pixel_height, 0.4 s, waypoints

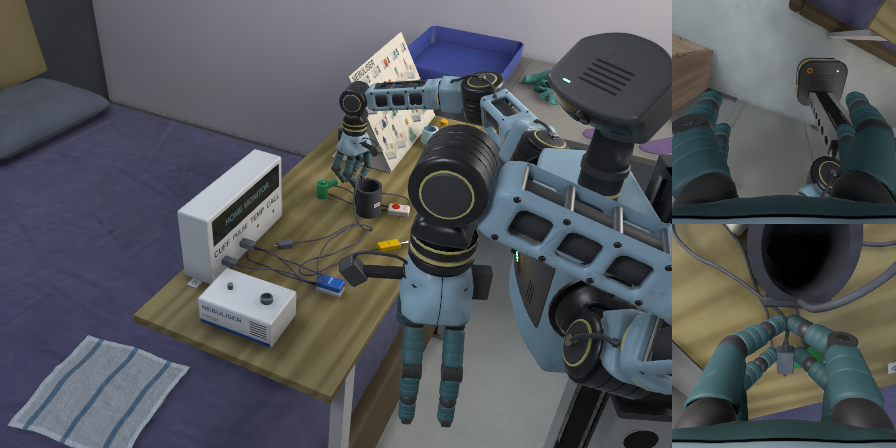R 79 869 1416, 2 100 -2, -74 0 -67, 0, tips 19 -3 131, 19 9 132, -19 16 131, -19 -13 131. L 110 495 459, 0 100 0, 6 0 100, 112, tips 19 66 131, 19 -66 131, -19 -66 131, -19 66 131. Base. Camera 932, 2 58 81, 100 -4 0

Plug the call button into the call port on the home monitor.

R344171079501492499500t500530477i500455460m500455466r500543466 L421358437500500500500 B500500500
